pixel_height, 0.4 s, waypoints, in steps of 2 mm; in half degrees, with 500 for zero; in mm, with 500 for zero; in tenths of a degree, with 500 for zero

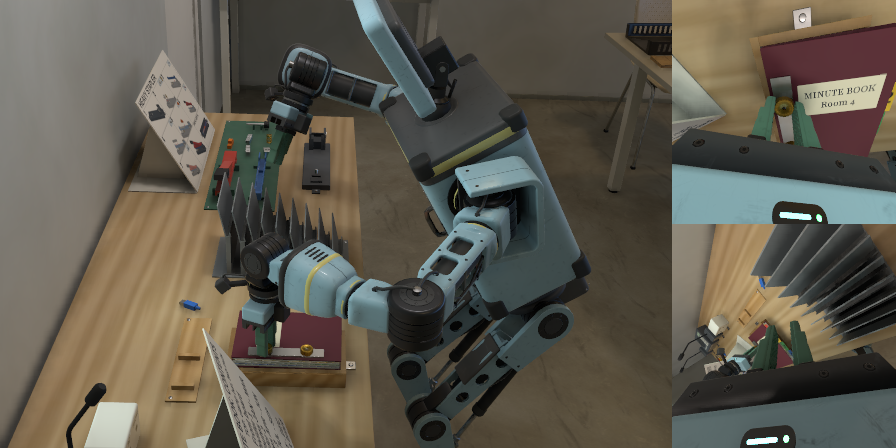R -104 850 1732, -33 86 -39, 45 50 74, 18. L -97 1055 1318, 0 100 0, 37 0 93, 24. Base. Camera 1916, 2 51 86, 100 -4 0

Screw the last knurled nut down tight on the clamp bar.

R274157533 L265344431500466500515 B500500500
